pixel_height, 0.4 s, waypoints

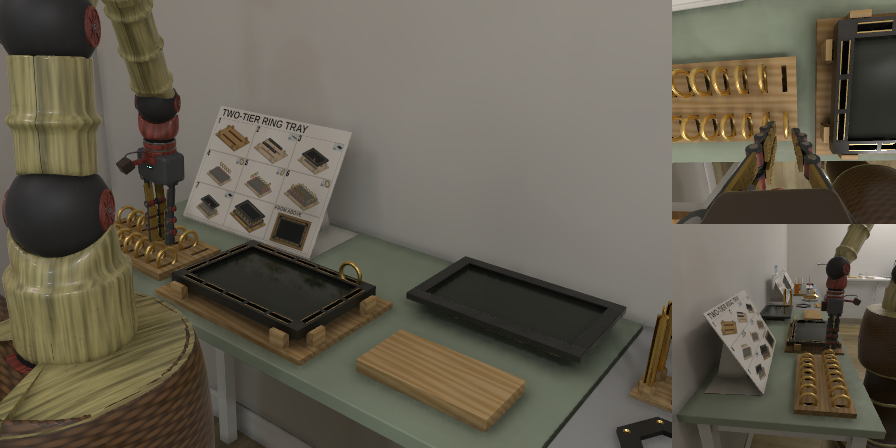R -349 561 1335, -4 100 4, 77 5 -64, 24. Base. Camera 635, 1 37 93, 100 -2 0

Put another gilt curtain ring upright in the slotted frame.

R165247037500499500492 B500500500
